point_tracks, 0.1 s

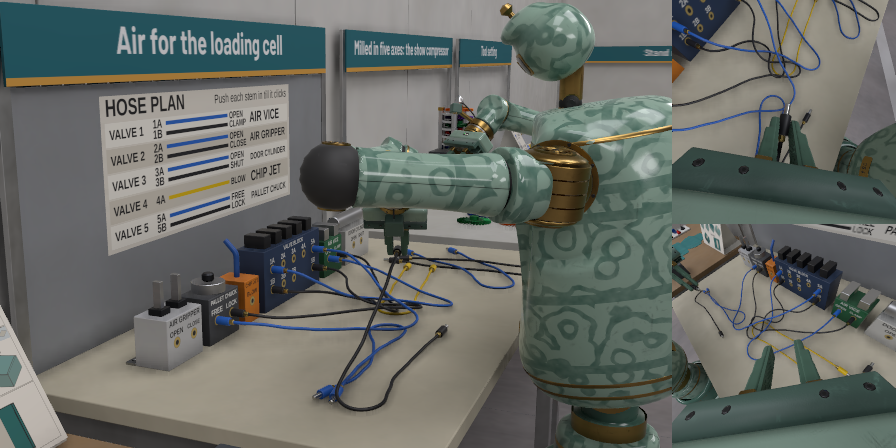R 253 -121 1928, -65 71 -27, -52 -16 84, 28. L 113 43 1512, 9 68 72, 99 2 -14, 14. Base. Camera 532, 0 -98 -20
0: (473.2, 136.9, 1.961)
1: (448.9, 172.7, 1.908)
2: (436.0, 170.5, 1.948)
10: (394.0, 200.6, 1.425)
11: (405.7, 246.6, 1.510)
12: (387.0, 246.1, 1.514)
base: (0.000, 0.000, 0.000)

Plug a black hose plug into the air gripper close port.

0: (473.2, 136.9, 1.961)
1: (448.9, 172.8, 1.908)
2: (436.0, 170.6, 1.948)
10: (376.0, 202.0, 1.414)
11: (380.2, 247.9, 1.502)
12: (365.3, 248.1, 1.501)
